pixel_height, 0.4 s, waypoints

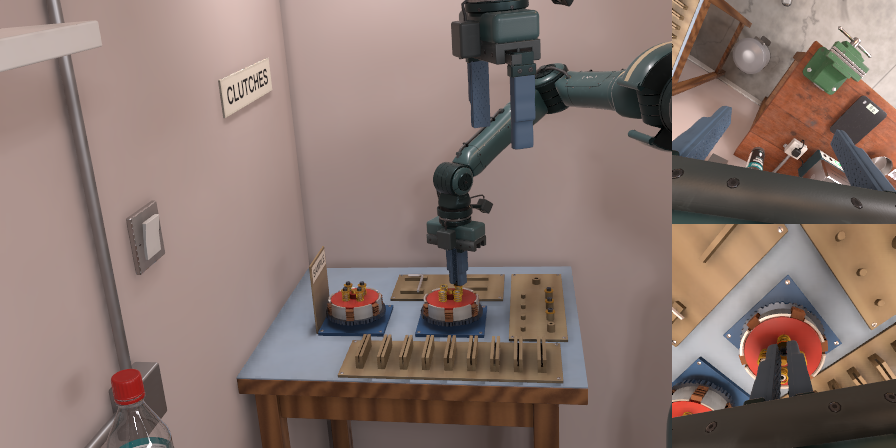R 188 637 1514, 0 100 0, 76 0 -65, 9. L 159 186 850, 0 100 0, 18 0 -98, 110. Base. Camera 724, -3 31 95, 100 9 0

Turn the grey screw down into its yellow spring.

R457277086500610500491 L499125537
